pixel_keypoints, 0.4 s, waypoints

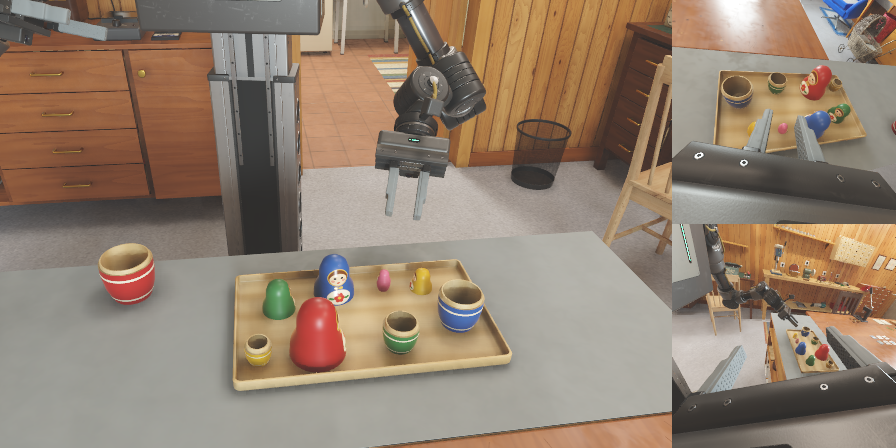R -383 -299 801, 98 20 3, -1 15 -99, 110. L 102 -23 806, -18 91 -37, -98 -15 12, 31. Camera 1292, 2 -84 -54

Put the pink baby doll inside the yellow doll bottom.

R167177500 L549419511533526518565527524
